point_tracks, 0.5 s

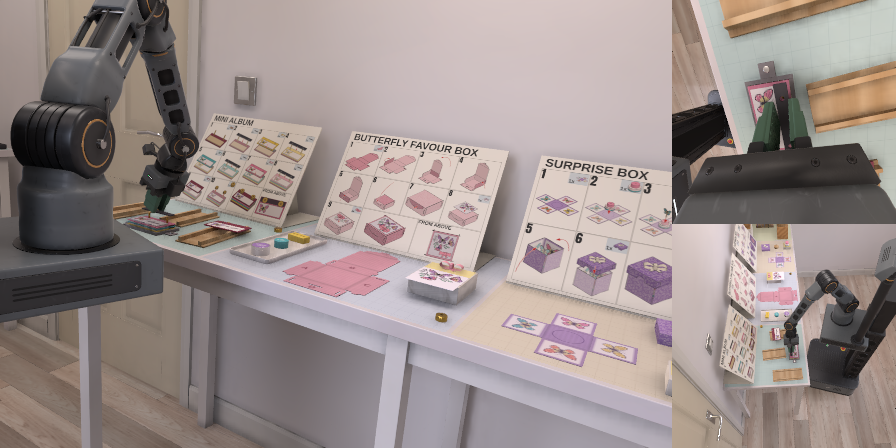R -444 -48 1315, -46 78 43, 52 -16 84, 15. Camera 356, 9 -97 -23
0: (170.2, 162.8, 1.264)
1: (148.4, 204.1, 1.301)
2: (159.7, 202.3, 1.330)

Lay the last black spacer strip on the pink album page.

0: (170.5, 165.2, 1.267)
1: (151.1, 206.1, 1.309)
2: (157.6, 205.0, 1.326)
